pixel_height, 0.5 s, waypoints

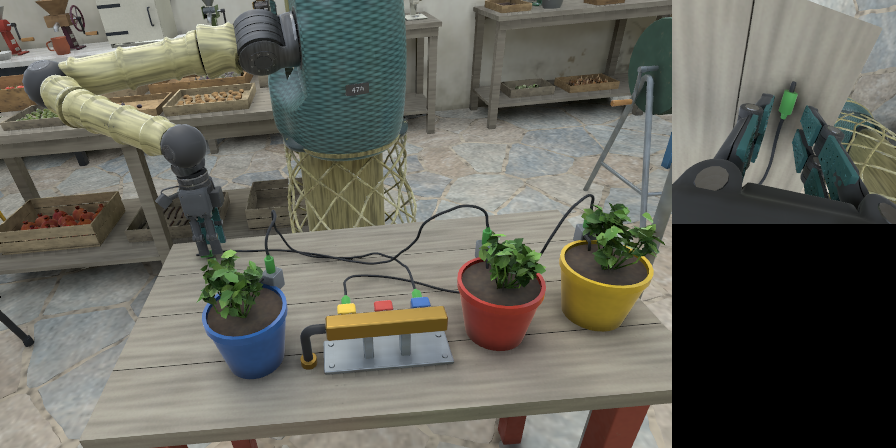R -329 548 854, 2 100 -1, -3 1 100, 34. Camera 588, -4 52 85, 100 8 0

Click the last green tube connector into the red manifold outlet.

R212249019500500500500
